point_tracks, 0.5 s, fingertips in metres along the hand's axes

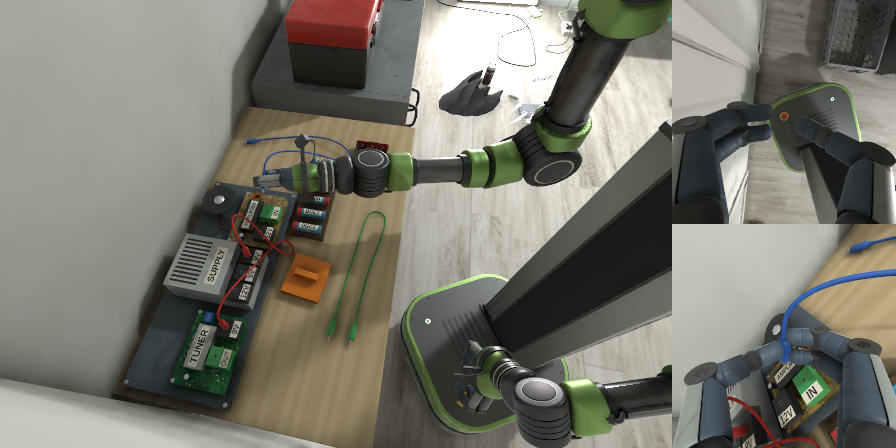R -159 -96 789, -84 -4 55, 54 -19 82, 3, tips 0 -9 126, 12 10 131, -12 11 131. L 267 329 778, -23 47 85, 13 -85 51, 21, tips 0 19 130, 12 -19 130, -12 -19 130. Base. Camera 1585, -3 -51 -86
0: (305.0, 177.1, 0.723)
1: (257.2, 178.9, 0.780)
2: (264.6, 178.0, 0.798)
3 thumb: (0.000, -0.009, 0.126)
4 index: (0.012, 0.010, 0.131)
5 middle: (-0.012, 0.011, 0.131)
10: (494.9, 370.5, 0.676)
11: (460.4, 367.7, 0.788)
12: (461.2, 388.3, 0.767)
13 thumb: (0.000, 0.019, 0.130)
14 index: (0.012, -0.019, 0.130)
15 middle: (-0.012, -0.019, 0.130)
base: (0.000, 0.000, 0.000)

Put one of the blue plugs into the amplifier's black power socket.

0: (312.9, 185.4, 0.720)
1: (259.2, 189.1, 0.760)
2: (264.3, 186.0, 0.777)
3 thumb: (0.000, 0.003, 0.119)
4 index: (0.012, -0.003, 0.123)
5 middle: (-0.012, -0.003, 0.123)
10: (494.8, 370.6, 0.676)
11: (460.3, 367.6, 0.788)
12: (461.1, 388.5, 0.767)
13 thumb: (0.000, 0.020, 0.130)
14 index: (0.012, -0.019, 0.131)
15 middle: (-0.012, -0.019, 0.131)
